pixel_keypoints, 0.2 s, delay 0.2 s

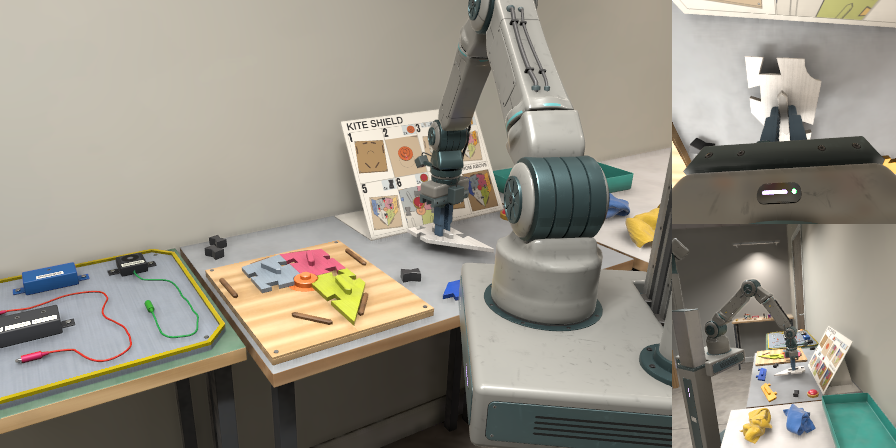R 248 13 1385, 1 93 37, 81 -23 55, 12. Base. Camera 569, -1 -93 -37

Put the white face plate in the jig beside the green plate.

R585425454580503457586499453 B500500500
